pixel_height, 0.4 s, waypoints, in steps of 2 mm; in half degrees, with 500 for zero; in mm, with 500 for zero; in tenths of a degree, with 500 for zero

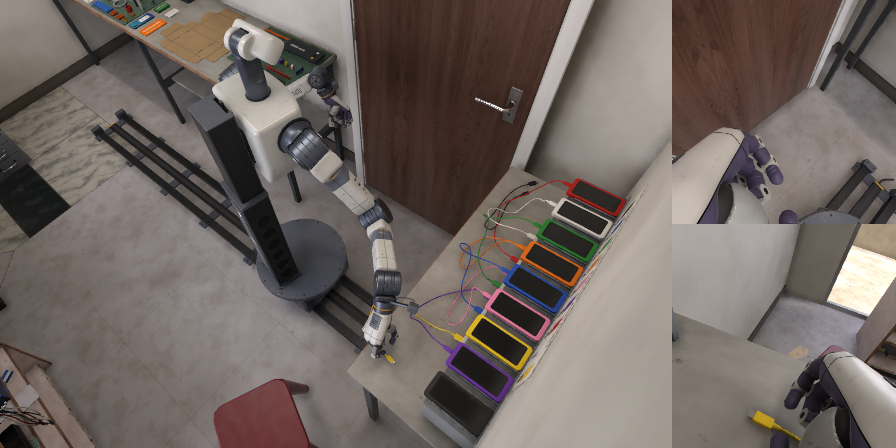R 25 1285 376, 28 93 -25, -67 0 -74, 13, tips 17 27 107, 17 67 108, 7 43 74, -10 40 66, -21 39 60. L -114 1263 1285, -14 74 -66, -81 -46 -35, 14, tips 17 -26 106, 17 -67 108, 7 -43 74, -10 -40 66, -21 -39 60. Base. Camera 2104, -9 84 54, 99 10 0

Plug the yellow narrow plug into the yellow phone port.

R388358387500507500499t500500500i500500500m499500500r500500501l500500500 L339128421500500500501t500501501i500500500m500500500r500500500l501500499 B500500500
